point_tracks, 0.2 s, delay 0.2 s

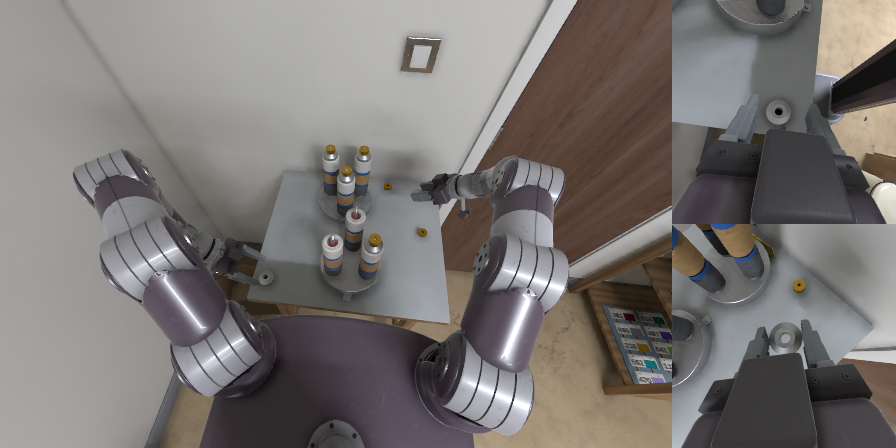R 280 -107 913, -53 0 85, 66 -63 41, 47. L -234 136 816, 70 45 55, -12 84 -53, 68. Base. Camera 837, 0 -54 -84
0: (450.8, 187.2, 0.811)
1: (413.5, 197.0, 0.899)
2: (424.4, 185.2, 0.927)
10: (218.8, 253.0, 0.749)
11: (252.2, 282.8, 0.792)
12: (260.3, 255.4, 0.839)
base: (0.000, 0.000, 0.000)

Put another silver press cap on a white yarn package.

0: (441.1, 181.6, 0.736)
1: (402.1, 192.2, 0.825)
2: (412.4, 181.4, 0.849)
10: (218.8, 252.9, 0.749)
11: (252.3, 282.8, 0.792)
12: (260.3, 255.3, 0.839)
